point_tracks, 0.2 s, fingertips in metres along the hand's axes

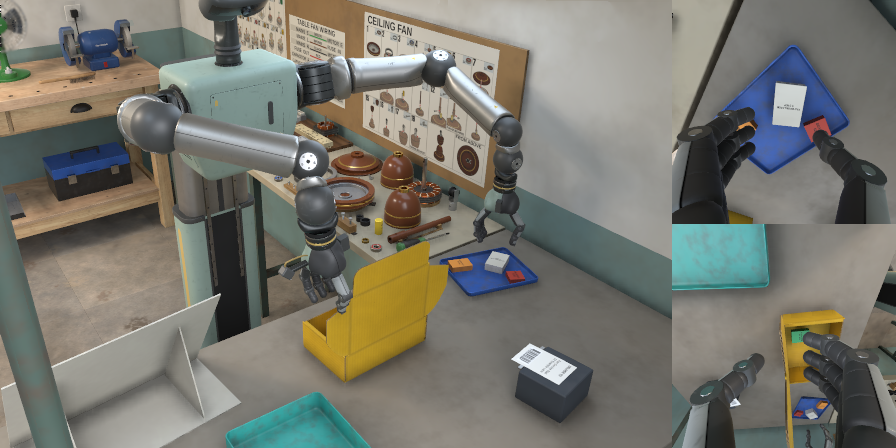R -9 150 1346, 12 80 59, -60 -42 69, 44, tips 0 -32 145, 23 30 146, 0 30 147, -23 30 146. L 448 36 1852, 0 88 48, 90 21 -38, 67, tips 0 43 145, 23 -41 147, 0 -41 147, -23 -41 147. Base. Camera 1834, 0 -87 -48
0: (322.6, 251.2, 1.276)
1: (340.0, 305.1, 1.324)
2: (321.2, 289.5, 1.369)
3 thumb: (0.000, -0.032, 0.145)
4 index: (0.023, 0.030, 0.146)
5 middle: (0.000, 0.030, 0.147)
6 ring: (-0.023, 0.030, 0.146)
10: (501.7, 197.1, 1.795)
11: (512.1, 239.2, 1.836)
12: (481.0, 232.5, 1.869)
13 thumb: (0.000, 0.043, 0.145)
14 index: (0.023, -0.041, 0.147)
15 middle: (0.000, -0.041, 0.147)
16 ring: (-0.023, -0.041, 0.147)
base: (0.000, 0.000, 0.000)

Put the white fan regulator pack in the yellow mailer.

0: (322.5, 251.4, 1.276)
1: (340.0, 305.3, 1.325)
2: (321.2, 289.6, 1.369)
10: (504.6, 195.7, 1.804)
11: (515.1, 238.0, 1.842)
12: (484.1, 231.0, 1.878)
14 index: (0.023, -0.042, 0.147)
15 middle: (0.000, -0.042, 0.147)
16 ring: (-0.023, -0.042, 0.147)
